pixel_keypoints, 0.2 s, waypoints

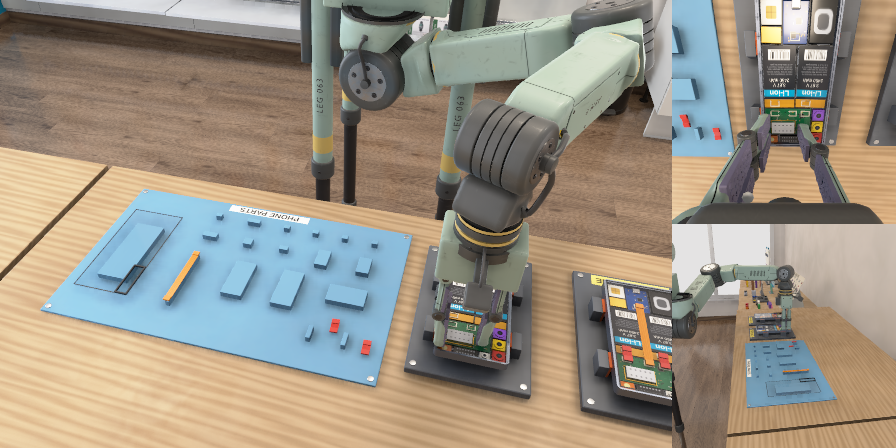R 148 118 653, 0 76 65, 97 17 -19, 35. Camera 1433, 0 -75 -66

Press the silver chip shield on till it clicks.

R641539500615647495632652506
